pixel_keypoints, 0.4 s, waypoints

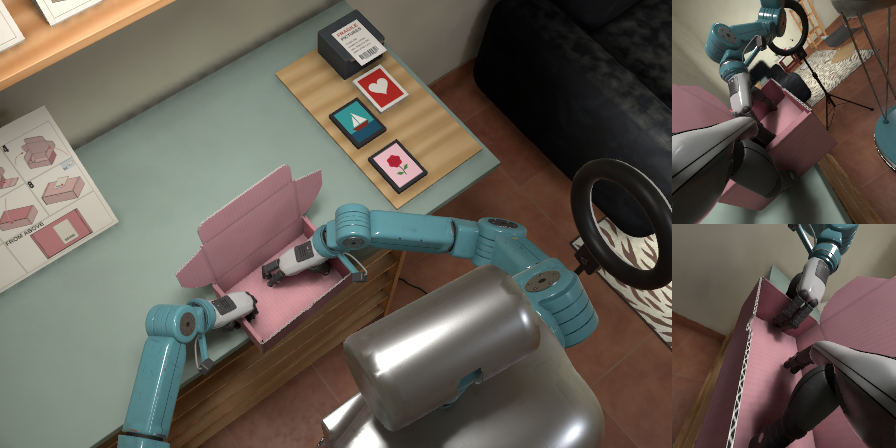R -80 108 1447, -6 38 92, -98 15 -12, 96, tips 15 -11 122, 21 105 125, 4 106 125. L -190 195 1390, 1 40 92, -76 61 -25, 4, tips 15 -37 123, 21 -56 124, 5 -56 122. Base. Camera 2191, 3 -43 -90

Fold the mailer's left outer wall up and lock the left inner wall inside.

R463546500489569500435582500t504504501i500501500m501499502 L398614496401646496409638495t499475488i499507497m500510494
